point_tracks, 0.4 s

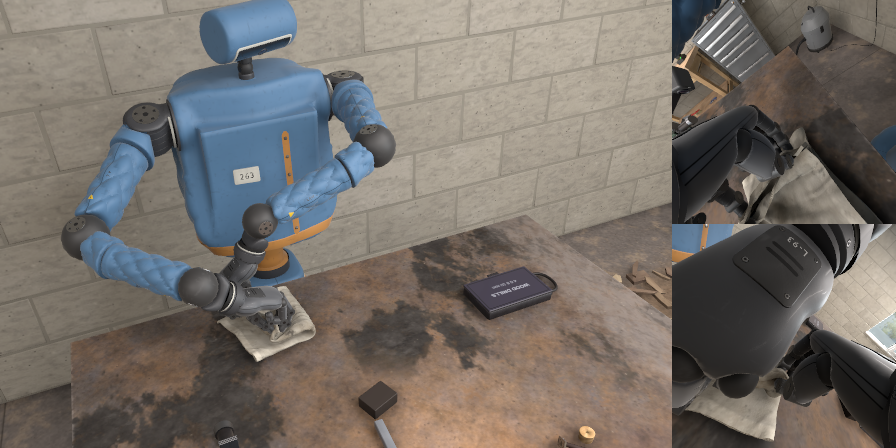R -131 214 1219, 20 78 59, 85 -44 29, 3, tips 17 40 122, 25 59 125, 6 60 124, -14 43 56. L -211 183 1276, 21 78 60, 85 -44 29, 0, tips 17 -39 122, 24 -57 124, 6 -55 123, -14 -43 56. Camera 873, -5 -85 -53
0: (256.1, 283.6, 1.148)
1: (267.5, 327.7, 1.215)
2: (277.2, 322.3, 1.222)
3: (0.017, 0.040, 0.122)
4: (0.025, 0.059, 0.125)
5: (0.006, 0.060, 0.124)
6: (-0.014, 0.043, 0.056)
10: (221.2, 266.3, 1.205)
11: (242.9, 304.2, 1.279)
12: (234.7, 308.6, 1.273)
13: (0.017, -0.039, 0.122)
14: (0.024, -0.057, 0.124)
15: (0.006, -0.055, 0.123)
16: (-0.014, -0.043, 0.056)

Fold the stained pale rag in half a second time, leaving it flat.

0: (250.1, 293.2, 1.150)
1: (262.5, 336.3, 1.217)
2: (270.9, 331.6, 1.223)
3: (0.019, 0.050, 0.118)
4: (0.024, 0.052, 0.122)
5: (0.006, 0.053, 0.121)
6: (-0.013, 0.042, 0.057)
10: (213.1, 275.5, 1.207)
11: (235.0, 313.2, 1.281)
12: (226.8, 317.6, 1.275)
13: (0.019, -0.052, 0.118)
14: (0.023, -0.050, 0.122)
15: (0.006, -0.051, 0.121)
16: (-0.013, -0.042, 0.056)
